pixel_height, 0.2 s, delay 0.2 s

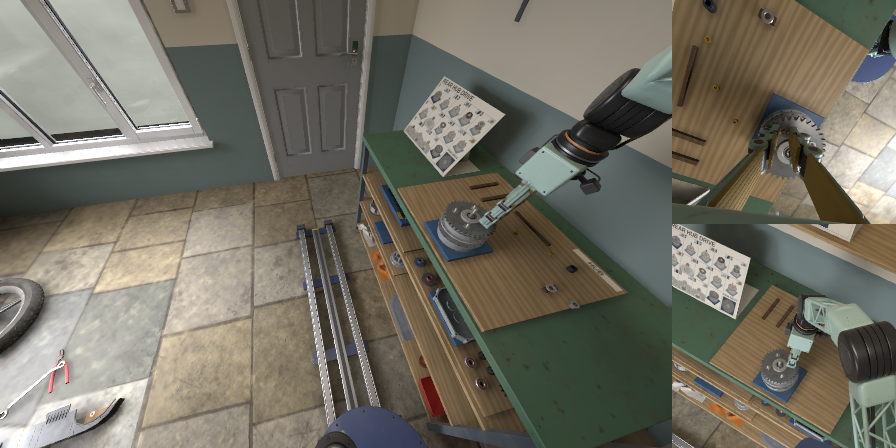R 461 499 435, -15 99 9, -85 -8 -52, 21. Camera 647, 0 77 64, 100 0 0

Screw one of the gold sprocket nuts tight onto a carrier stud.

R491218147500500500479
